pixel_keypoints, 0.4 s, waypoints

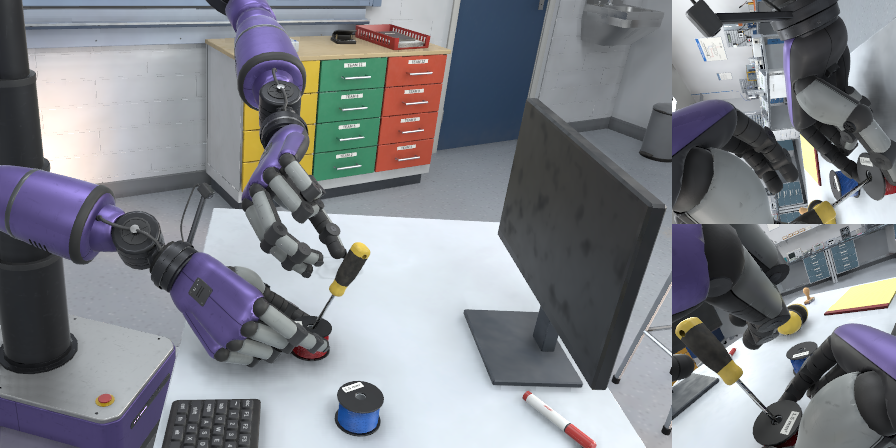R -47 187 1165, 77 43 48, 35 35 -87, 33, tips 26 41 217, 26 123 219, 11 79 109, -18 75 98, -39 73 89. L -26 48 1128, 61 76 -22, 55 -20 81, 56, tips 26 -41 218, 42 -123 220, 11 -123 219, -17 -70 116, -37 -68 104. Camera 722, 8 -90 -44

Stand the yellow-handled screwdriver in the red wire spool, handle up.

R417620500469650494477666505t502525494i504475494m500500500r500501500l501499501 L456447486505525502489538495t500500500i500500500m500500500l500500500
